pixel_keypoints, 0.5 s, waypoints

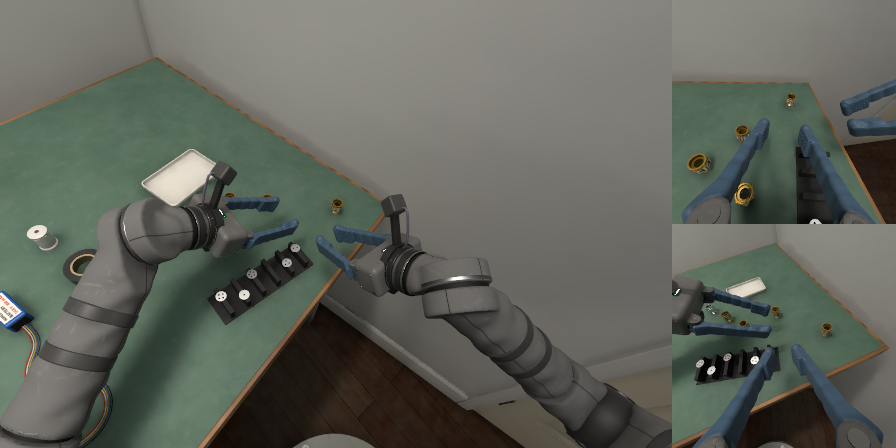R -6 28 601, -60 -21 77, 76 -46 47, 24. L -106 -15 638, 57 -12 81, 63 70 -34, 46. Camera 601, 17 -55 -81

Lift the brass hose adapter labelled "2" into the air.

R543551500486531500505513500 L445481616496487599476455596
